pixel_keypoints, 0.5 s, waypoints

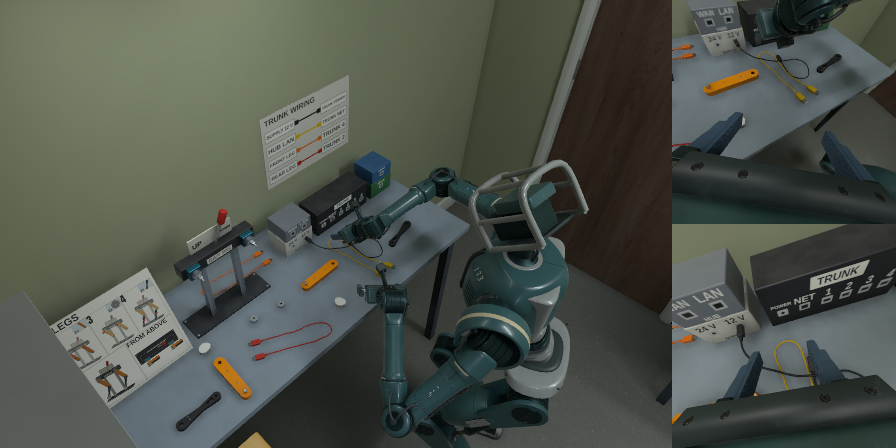R 20 29 1907, -49 9 87, 75 -46 47, 62. L 131 197 1650, -12 -7 99, 99 0 11, 110. Base. Camera 1443, -1 -71 -70

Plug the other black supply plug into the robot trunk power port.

R533513513509526515526511513 L549605500561593500520594500 B500500500
